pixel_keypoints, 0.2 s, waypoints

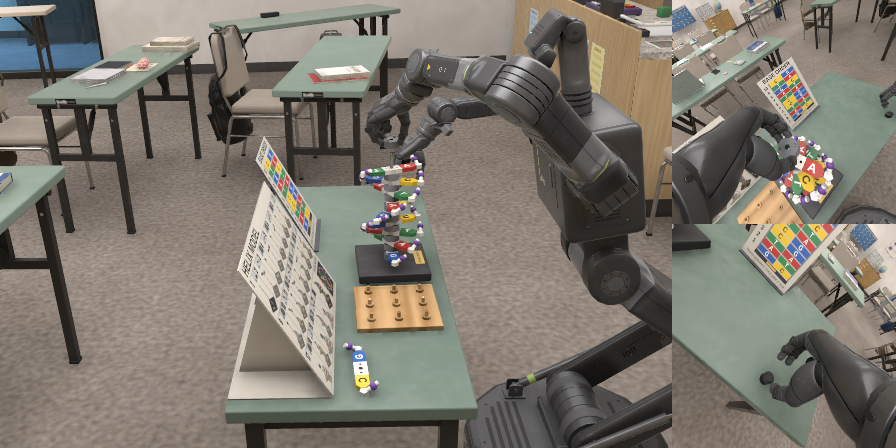R 211 -127 2105, 4 91 41, -98 11 -16, 38, tips 15 20 124, 24 73 125, 6 73 125, -10 40 66, -21 39 59. L 125 -192 1631, 15 75 64, 92 13 -37, 27, tips 15 -26 124, 24 -68 125, 6 -67 125, -10 -43 56, -22 -42 51. Base. Camera 821, -3 -91 -41

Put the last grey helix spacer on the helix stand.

R572379503579436503563438504t500500500i500500500m500500500r500500500l501500499 L549304500561374502547371498t502480494i498511497m500510497r499500500l501501501 B500500500
